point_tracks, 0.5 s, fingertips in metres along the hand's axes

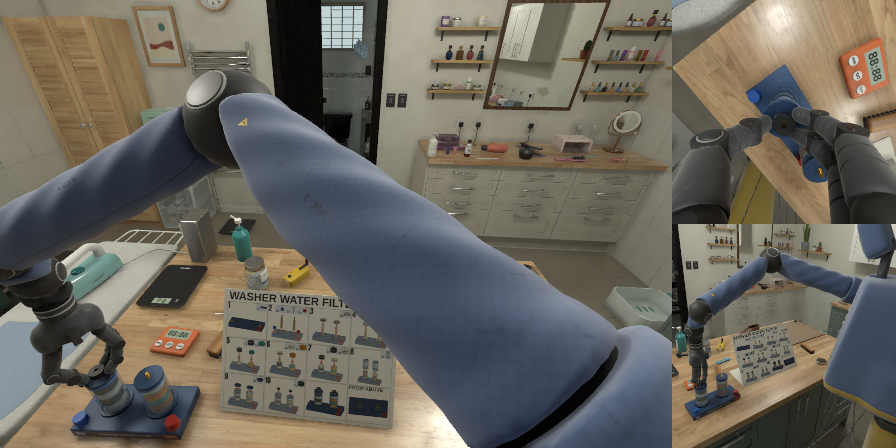R -531 319 675, -1 86 51, 63 -39 67, 24, tips 0 -27 177, 15 20 178, -15 20 178. Base. Camera 781, 0 -86 -51
0: (71.0, 330.6, 0.614)
1: (82.6, 374.9, 0.660)
2: (105.9, 360.7, 0.689)
3 thumb: (0.000, -0.027, 0.177)
4 index: (0.015, 0.020, 0.178)
5 middle: (-0.015, 0.020, 0.178)
base: (0.000, 0.000, 0.000)

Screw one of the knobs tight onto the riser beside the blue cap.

0: (70.4, 331.0, 0.614)
1: (87.4, 371.0, 0.668)
2: (100.5, 365.1, 0.681)
3 thumb: (0.000, 0.001, 0.166)
4 index: (0.015, 0.000, 0.170)
5 middle: (-0.015, -0.001, 0.170)
